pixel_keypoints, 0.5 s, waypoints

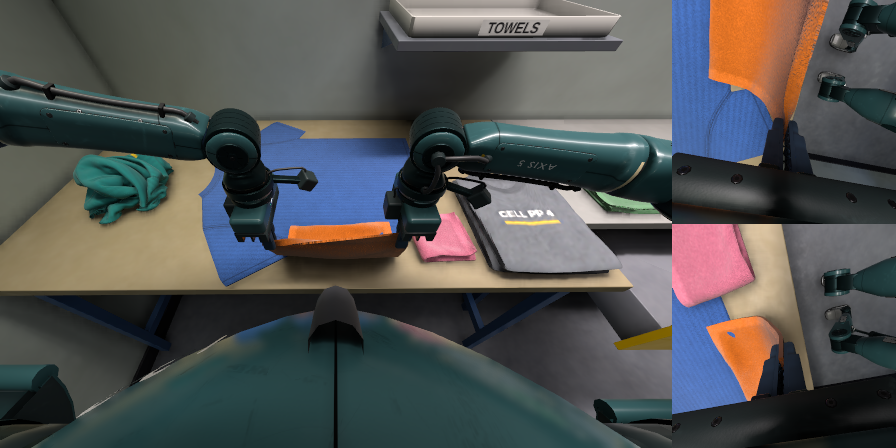R 124 31 457, 0 64 77, 0 77 -64, 3. L -126 32 456, 0 64 77, 0 77 -64, 4. Base. Head 0 50. Camera 1311, 0 -64 -77

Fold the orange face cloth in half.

R582450581566516547568526554 L430451577441527553443516546 B500500500
